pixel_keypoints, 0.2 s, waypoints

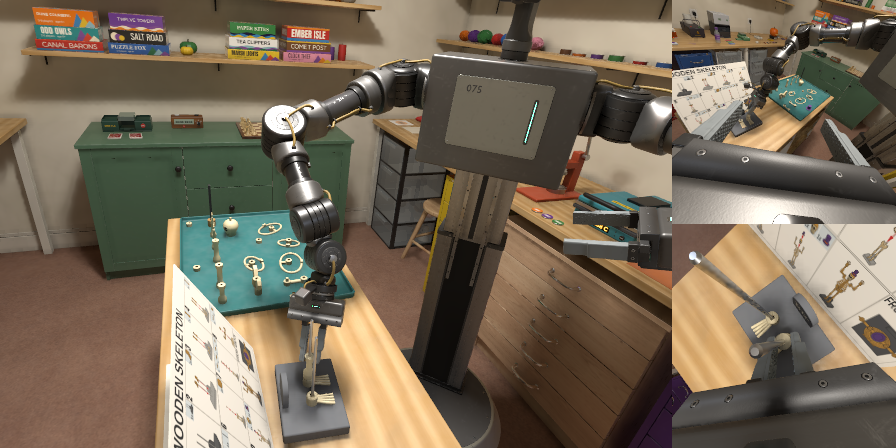R -53 272 839, -14 99 -1, -98 -14 11, 20. L 363 11 610, -82 -5 57, 55 -34 76, 110. Base. Camera 726, 8 -89 -45

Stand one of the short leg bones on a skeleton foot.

R482609500487698499460691501 L842518500 B500500500
